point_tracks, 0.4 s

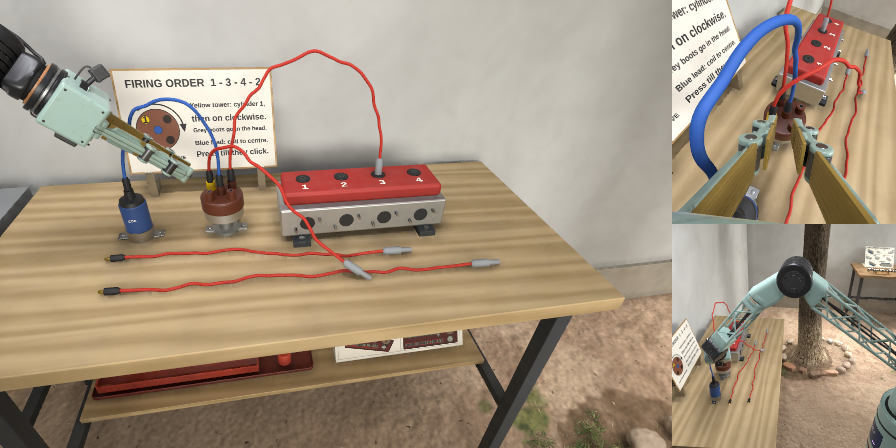R -328 -118 825, 63 43 65, 45 48 -75, 24. Base. Camera 569, 3 -82 -58
0: (120.2, 133.0, 0.747)
1: (175.4, 162.2, 0.842)
2: (178.6, 170.2, 0.809)
base: (0.000, 0.000, 0.000)

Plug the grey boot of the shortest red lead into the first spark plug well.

0: (119.6, 148.7, 0.684)
1: (176.0, 179.8, 0.784)
2: (185.2, 184.3, 0.748)
